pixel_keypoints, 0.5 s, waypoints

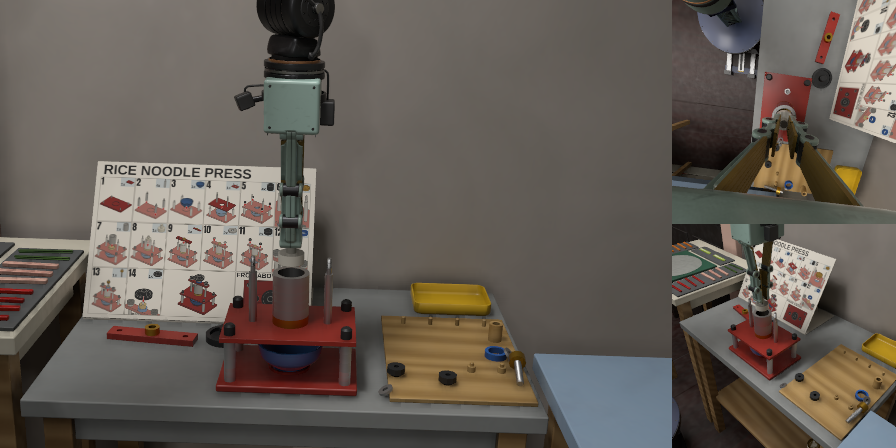R -70 11 1314, -3 96 29, 0 -29 96, 14. Camera 1406, 3 -95 -30

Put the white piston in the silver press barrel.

R456413505454529507455521502
